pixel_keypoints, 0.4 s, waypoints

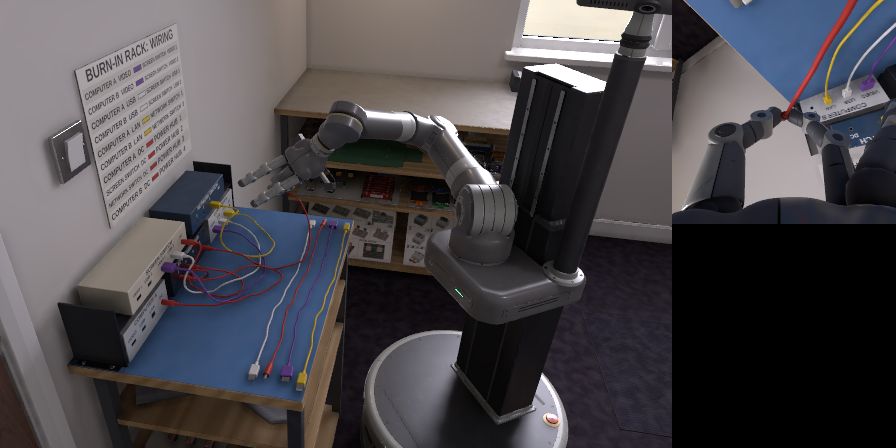R -150 -94 1430, -62 53 57, -57 19 -80, 4, tips 0 -14 175, 30 126 156, 0 13 177, -30 127 154. Base. Camera 756, 3 -85 -52

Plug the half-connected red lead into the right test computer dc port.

R463410516431448495429450498t500533479i500500500m500449463r500500500 B500500500
